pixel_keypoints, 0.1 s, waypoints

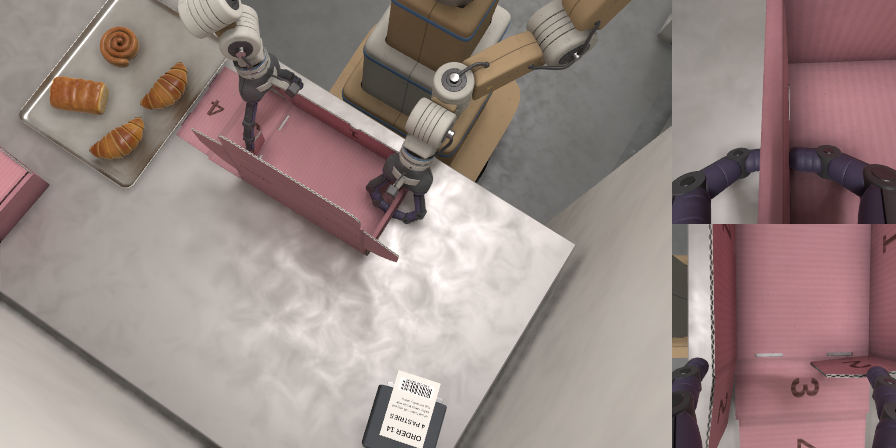R -114 -208 1358, 17 40 90, -57 79 -25, 126, tips 0 -74 146, 0 80 144. L 103 -17 1385, -24 65 72, -86 -48 15, 5, tips 0 11 127, 0 -11 129. Base. Camera 1360, -1 -22 -98

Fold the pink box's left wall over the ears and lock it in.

R423278508461294507418376508t500500500i500490504 L572422506548483505556490506t500498499i500511494 B500500500
